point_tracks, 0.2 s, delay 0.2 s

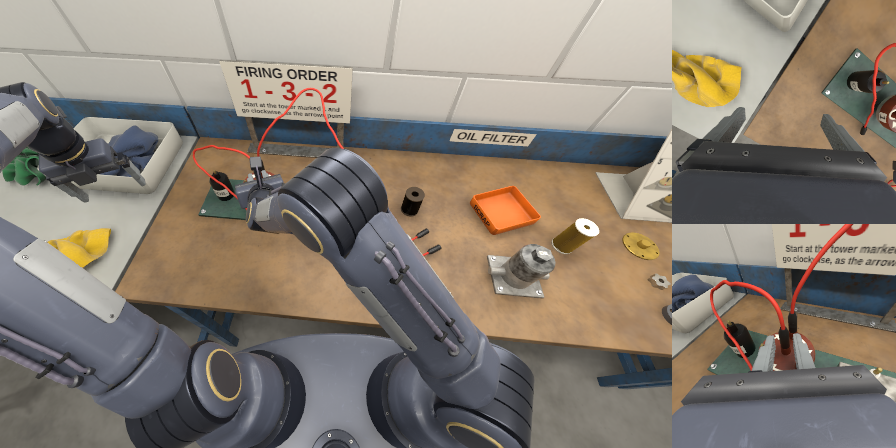R -211 -127 761, -31 -49 81, 94 -28 19, 26. L -512 -83 645, -6 43 90, 91 -34 22, 110. Base. Head 0 56. Camera 700, 0 -55 -83
0: (261.3, 194.2, 0.664)
1: (248.5, 178.1, 0.757)
2: (265.2, 173.9, 0.766)
10: (70.0, 152.3, 0.537)
11: (141.5, 178.3, 0.659)
12: (79.4, 195.8, 0.630)
base: (0.000, 0.000, 0.000)
head: (0.001, 0.984)

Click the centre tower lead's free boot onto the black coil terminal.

0: (274.8, 201.6, 0.604)
1: (248.4, 191.4, 0.694)
2: (281.4, 180.4, 0.715)
10: (109.8, 155.9, 0.555)
11: (162.9, 182.9, 0.674)
12: (122.4, 197.0, 0.650)
